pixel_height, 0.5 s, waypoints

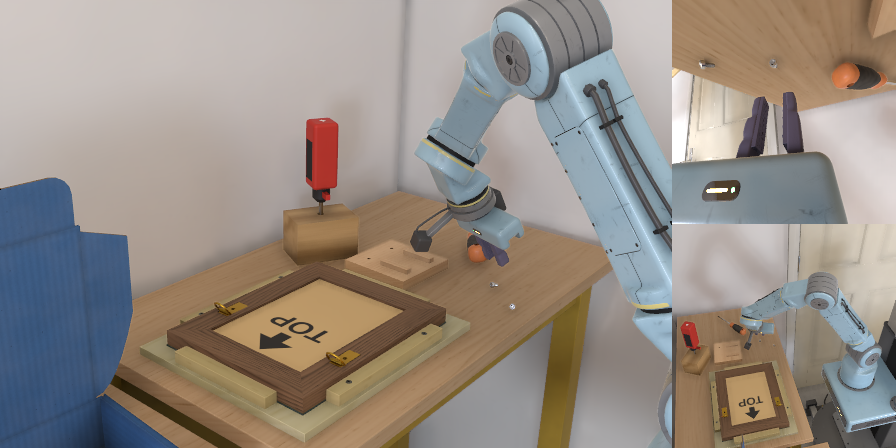R 244 499 1168, 41 88 24, -50 0 86, 18. Camera 543, 1 37 93, 100 -2 0

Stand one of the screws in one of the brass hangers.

R489277000500497500500
